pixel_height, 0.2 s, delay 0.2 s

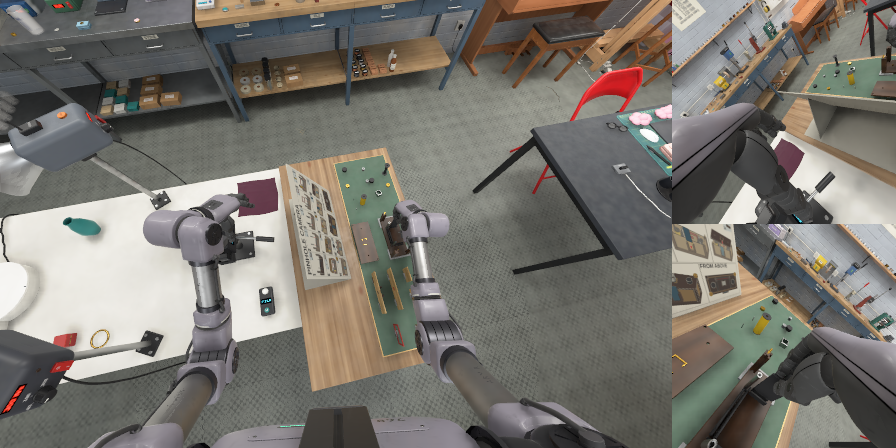R 247 828 343, -1 100 2, -31 -2 95, 0, tips 15 41 124, 21 54 125, 5 54 125, -12 43 56, -28 40 51. L -285 620 251, 0 100 0, -29 0 -96, 96, tips 15 12 123, 26 -105 124, 5 -106 125, -16 -106 122, -40 -102 103. Base. Head -3 69. Camera 939, 0 93 36, 100 0 0

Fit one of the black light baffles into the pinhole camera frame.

R396218110501503499500t501510496i499493497m500497498r500500500l500500500 L239220319
